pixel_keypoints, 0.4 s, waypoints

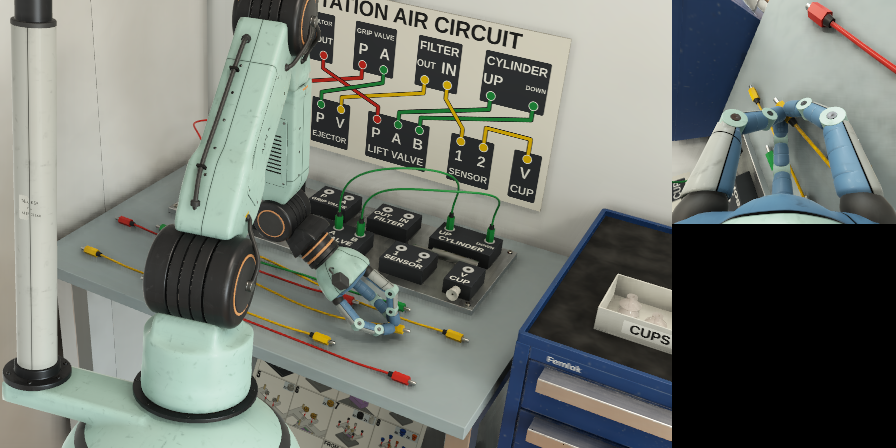R 90 160 1574, 70 71 5, -60 56 58, 2, tips 0 -6 142, 11 2 144, -10 1 144. Base. Camera 934, 6 -87 -49

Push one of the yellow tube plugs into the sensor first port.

R520497475562592482548598488t500513491i473490481m527490480 B500500500
